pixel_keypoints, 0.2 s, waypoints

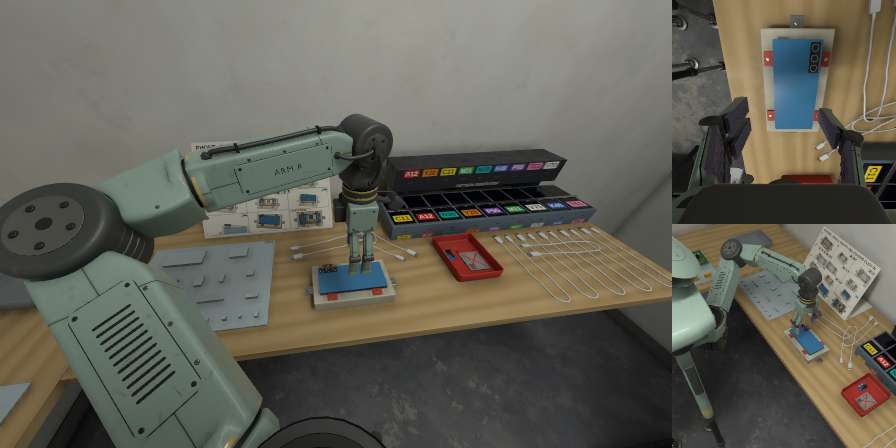R 42 63 521, 0 79 62, -14 -61 78, 80. Base. Camera 519, 0 -79 -62

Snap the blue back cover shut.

R522470481524567477514515489 B500500500
